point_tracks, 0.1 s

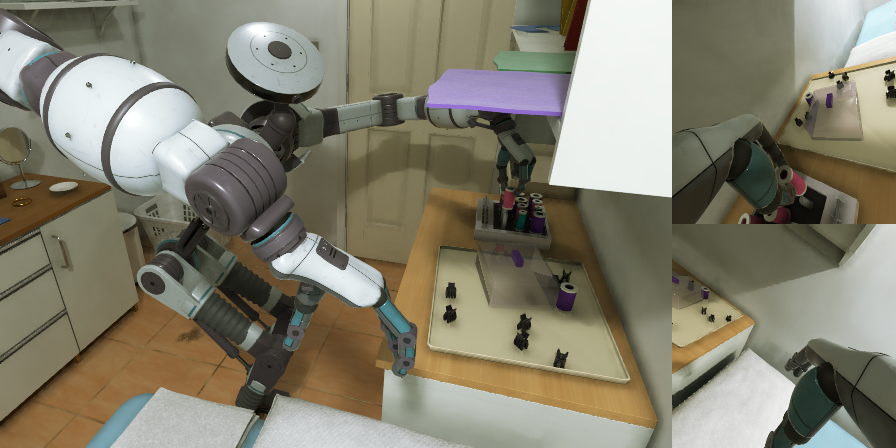R 12 158 592, 0 89 45, 98 9 -18, 119, tips 21 -14 152, 30 130 154, 6 130 155. L 526 -108 1373, 0 90 44, -55 -37 75, 13, tips 21 -35 153, 23 -80 155, 9 -56 79. Base. Camera 701, 0 -89 -45
0: (344.8, 266.9, 0.538)
1: (292.3, 338.3, 0.605)
2: (398.0, 353.1, 0.580)
3: (0.021, -0.014, 0.152)
4: (0.030, 0.130, 0.154)
5: (0.006, 0.130, 0.155)
10: (517.4, 148.2, 1.320)
11: (506.0, 185.3, 1.386)
12: (515.1, 188.7, 1.361)
13: (0.021, -0.035, 0.153)
14: (0.023, -0.080, 0.155)
15: (0.009, -0.056, 0.079)
base: (0.000, 0.000, 0.000)

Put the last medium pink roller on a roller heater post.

0: (345.1, 267.5, 0.538)
1: (292.4, 338.8, 0.605)
2: (398.2, 353.8, 0.580)
10: (516.6, 150.2, 1.338)
11: (507.2, 187.3, 1.400)
12: (512.7, 189.3, 1.384)
13: (0.023, -0.049, 0.149)
14: (0.025, -0.067, 0.151)
